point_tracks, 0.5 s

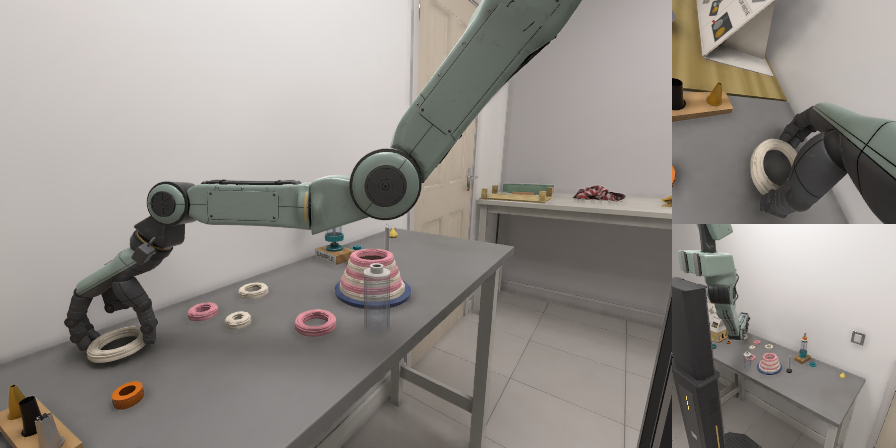R -383 196 549, 2 98 21, -100 2 -3, 83, tips 19 3 149, 30 106 150, 8 106 150, -13 49 75. Camera 329, -3 -98 -22
0: (105.0, 270.4, 0.524)
1: (146.8, 334.0, 0.551)
2: (86.6, 336.1, 0.548)
3: (0.019, 0.003, 0.149)
4: (0.030, 0.106, 0.150)
5: (0.008, 0.106, 0.150)
6: (-0.013, 0.049, 0.075)

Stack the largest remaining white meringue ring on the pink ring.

0: (117.1, 252.7, 0.526)
1: (153.8, 317.0, 0.553)
2: (102.7, 318.7, 0.551)
3: (0.019, 0.010, 0.150)
4: (0.031, 0.103, 0.150)
5: (0.008, 0.104, 0.150)
